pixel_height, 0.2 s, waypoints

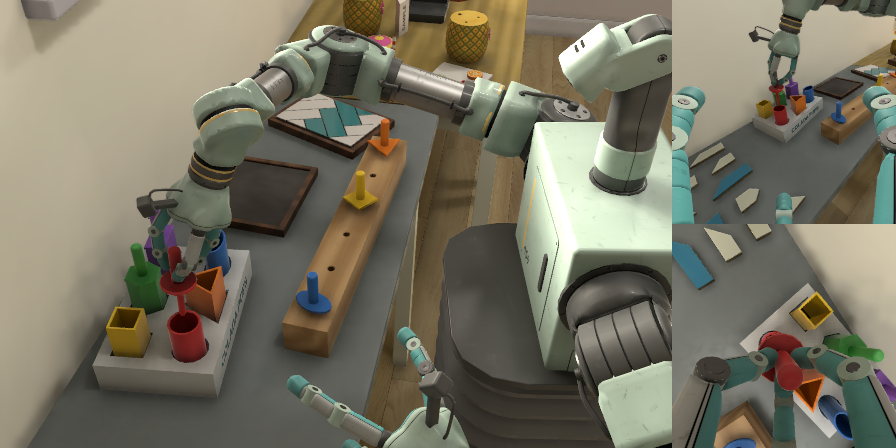R -237 713 777, -38 91 -17, -25 7 97, 13, tips 0 -15 146, 14 8 145, -12 7 147. L 10 642 497, -59 14 79, 72 -36 60, 142, tips 0 82 147, 71 -41 147, -71 -41 147. Base. Camera 943, -1 64 77, 100 2 0

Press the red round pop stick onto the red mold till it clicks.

R176270225500499500487t500510496i490493495m512492493 L354390301500500500500 B500500500
